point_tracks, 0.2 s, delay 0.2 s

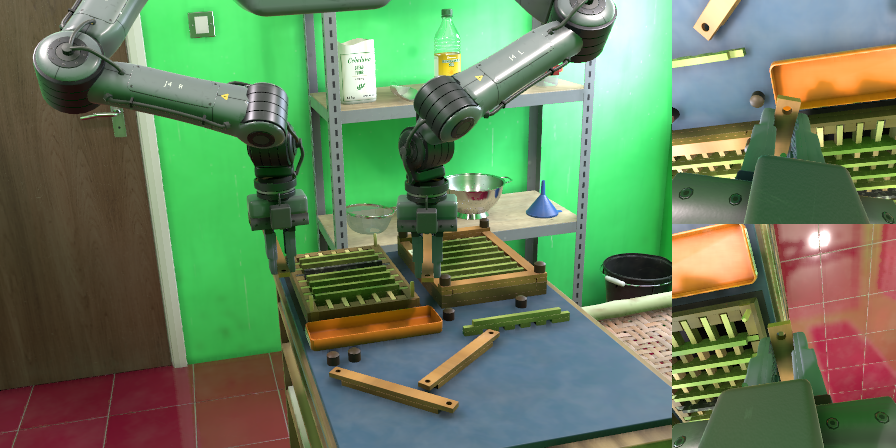R -91 68 1257, 5 94 32, -98 11 -18, 19. L 152 74 1231, 5 94 33, -99 1 13, 19. Base. Camera 594, -5 -94 -33
0: (275.5, 195.4, 1.218)
1: (292.4, 261.8, 1.260)
2: (269.5, 264.7, 1.253)
10: (425.8, 198.6, 1.191)
11: (414.9, 267.5, 1.233)
12: (438.5, 267.5, 1.228)
base: (0.000, 0.000, 0.000)

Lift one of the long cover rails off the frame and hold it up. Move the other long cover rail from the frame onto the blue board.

0: (262.6, 201.8, 1.217)
1: (274.5, 268.7, 1.257)
2: (262.7, 270.2, 1.254)
10: (454.9, 220.0, 1.104)
11: (448.9, 292.8, 1.147)
12: (461.7, 294.4, 1.139)
